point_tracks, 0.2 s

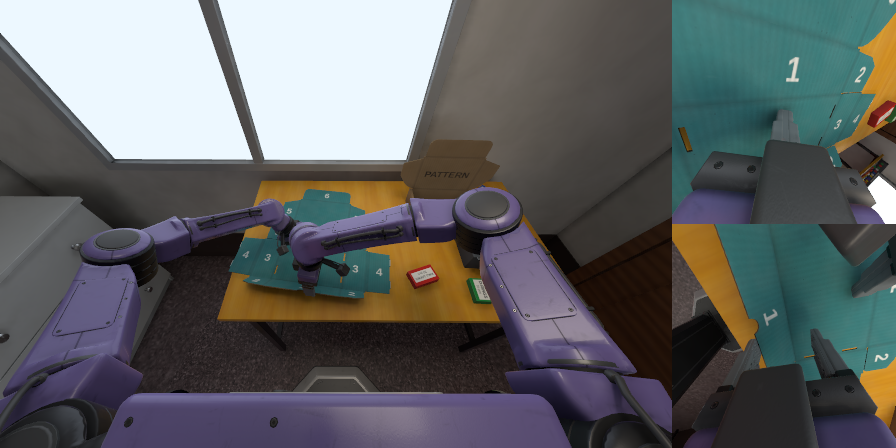R -68 164 667, -3 59 81, 16 -79 59, 73. L -90 89 796, 50 58 64, 85 -20 -49, 0. Base. Head 0 52. Camera 1455, 0 -62 -78
0: (309.7, 259.8, 0.570)
1: (308.7, 293.6, 0.639)
2: (315.5, 264.1, 0.694)
10: (288.3, 229.1, 0.720)
11: (312.1, 247.8, 0.791)
12: (307.6, 248.6, 0.801)
base: (0.000, 0.000, 0.000)
head: (0.002, 0.906)

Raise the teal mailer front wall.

0: (314.9, 246.7, 0.587)
1: (312.0, 277.8, 0.663)
2: (317.9, 252.9, 0.710)
10: (289.8, 231.2, 0.732)
11: (312.7, 250.2, 0.803)
12: (308.2, 250.9, 0.812)
